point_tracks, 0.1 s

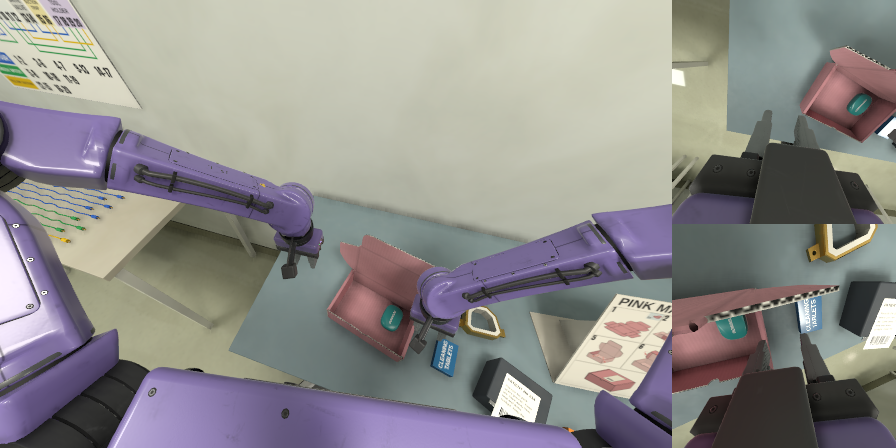R 238 269 573, 18 68 72, 86 24 -44, 45. L -78 90 567, 1 57 82, 97 20 -15, 34. Base. Camera 750, 0 -62 -79
0: (434.7, 309.5, 0.487)
1: (415.0, 322.5, 0.588)
2: (441.6, 334.0, 0.559)
10: (297.0, 233.3, 0.469)
11: (314.4, 261.0, 0.563)
12: (294.2, 256.3, 0.571)
base: (0.000, 0.000, 0.000)

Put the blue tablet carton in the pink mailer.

0: (447.0, 318.3, 0.492)
1: (420.5, 328.3, 0.597)
2: (457.0, 344.2, 0.558)
10: (297.1, 233.3, 0.469)
11: (314.5, 261.0, 0.563)
12: (294.3, 256.3, 0.571)
